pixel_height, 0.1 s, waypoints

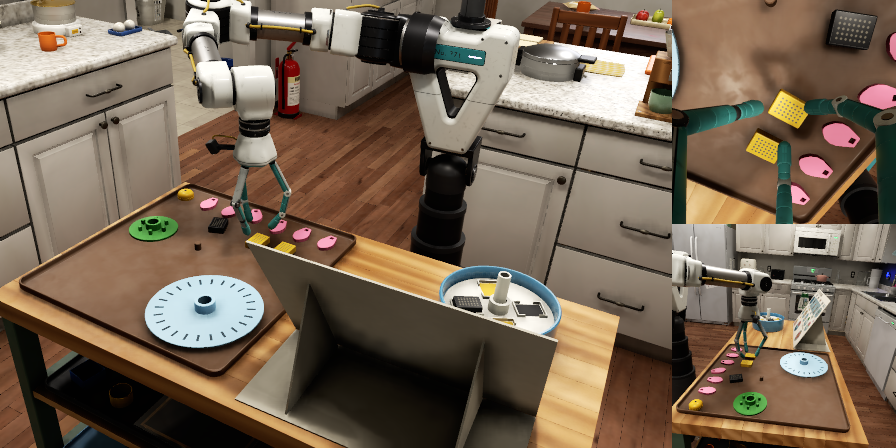R -132 667 1142, 0 100 0, 48 0 88, 48, tips 0 -30 199, 26 15 199, -26 15 200. Base. Camera 728, 3 50 87, 100 -5 0

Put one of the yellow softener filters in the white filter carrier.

R255224057500500500500t500500500i500500500m500500500 B500500500
